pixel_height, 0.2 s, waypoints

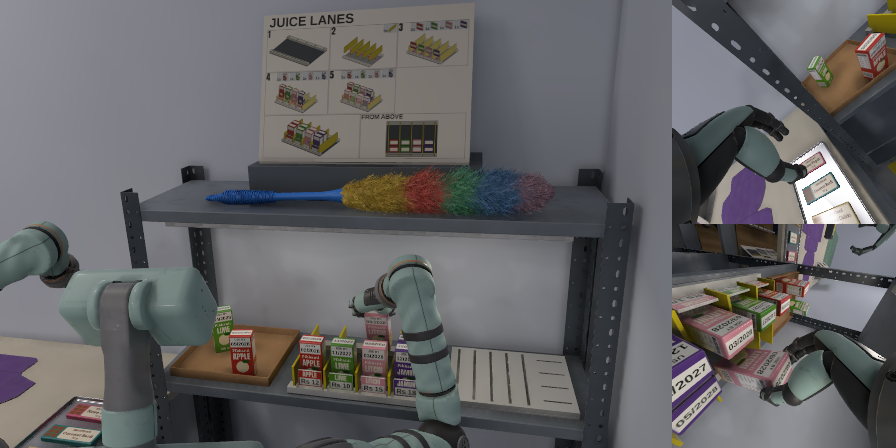R 62 500 1028, 24 62 74, -97 8 25, 43, tips 14 10 104, 17 66 105, 3 65 105. L -486 460 967, 0 100 0, -12 0 -99, 48, tips 12 -9 104, 17 -70 105, 4 -70 105. Base. Camera 648, -1 29 96, 100 4 0

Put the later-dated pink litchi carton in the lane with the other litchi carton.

R376315136485500504485t501523496i500485497m500491498 L093317188500500500501t500500500i500500500 B500500500
